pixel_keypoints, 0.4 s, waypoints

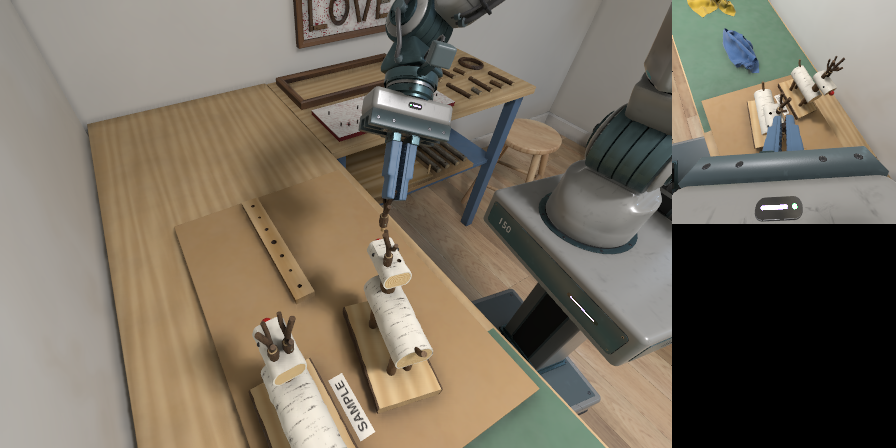R 78 -44 469, -15 99 0, -95 -14 -27, 6. Camera 619, 1 -69 -72

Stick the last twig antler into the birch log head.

R580343428585487437572487434
